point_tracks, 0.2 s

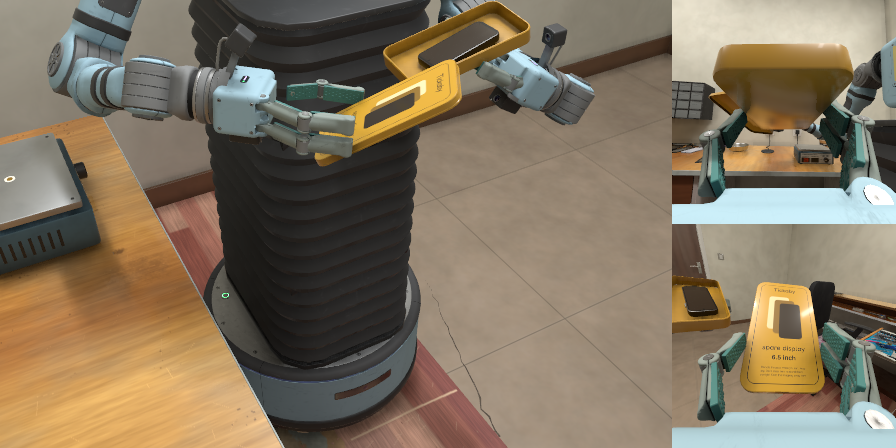R 15 -123 792, 99 14 -7, -14 56 -82, 92. L 168 -223 915, -78 -15 -61, -41 -61 68, 91. Camera 635, 0 -77 -64
0: (244.2, 99.9, 0.800)
1: (354.3, 93.5, 0.838)
2: (341.8, 136.4, 0.746)
10: (521.1, 77.9, 0.988)
11: (442.3, 33.6, 0.953)
12: (487.8, 72.1, 0.878)

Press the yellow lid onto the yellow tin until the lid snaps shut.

0: (245.6, 79.0, 0.780)
1: (351.1, 75.6, 0.830)
2: (354.0, 111.2, 0.753)
10: (521.1, 77.9, 0.989)
11: (446.1, 36.6, 0.947)
12: (483.7, 68.4, 0.884)
